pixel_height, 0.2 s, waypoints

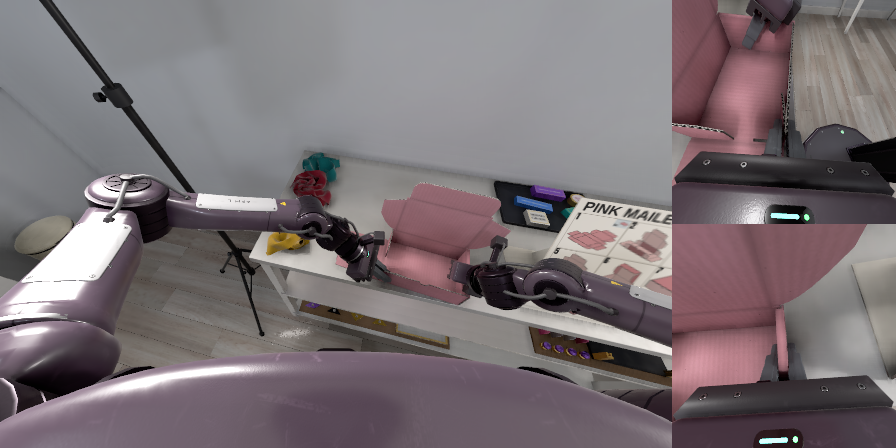R 350 587 257, 18 84 52, 95 -1 -32, 9. L 136 575 237, 70 68 -22, -31 0 -95, 6. Base. Head 0 54. Camera 612, 0 81 58, 100 0 0

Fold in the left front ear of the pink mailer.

R459269023503500499499 L375270038500501500535 B500500500
